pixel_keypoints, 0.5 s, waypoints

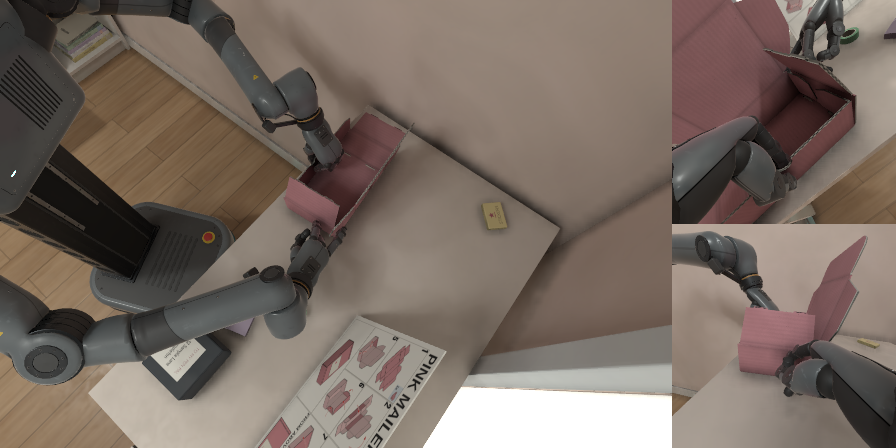R -81 50 888, -26 -16 95, 71 -70 8, 0, tips 35 77 94, 29 107 122, 6 58 124, -22 143 98. L -42 -143 968, -13 30 95, -74 -67 11, 0, tips 16 -29 123, 23 -44 122, 6 -42 122, -13 -48 121. Base. Camera 878, 1 -38 -92

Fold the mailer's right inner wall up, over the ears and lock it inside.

R473547502459532501466523501t500500501i500502499m500500500r501495506 L487381506479410505486421505t503472489i499515492m500503499r500500500 B500500500
